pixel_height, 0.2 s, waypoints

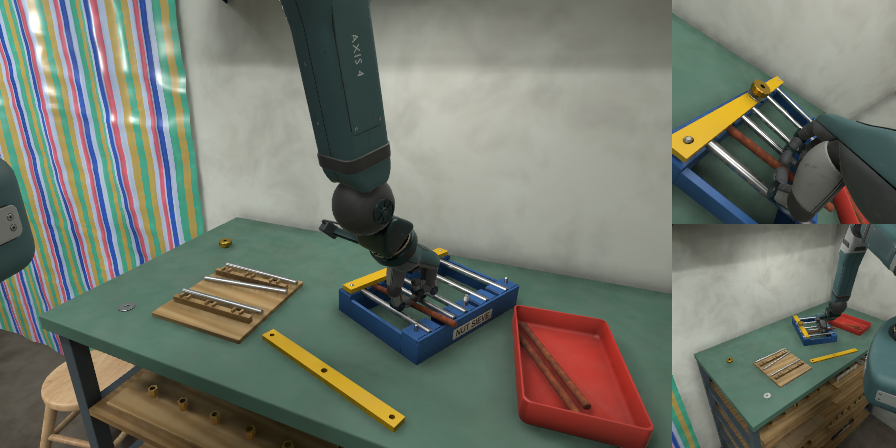R 122 354 561, 4 100 4, 79 -5 61, 0, tips 18 35 106, 20 55 108, 6 44 68. Base. Camera 393, 0 36 93, 100 0 0

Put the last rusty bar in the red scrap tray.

R416308040498500499500t500510494i501490494m500500498
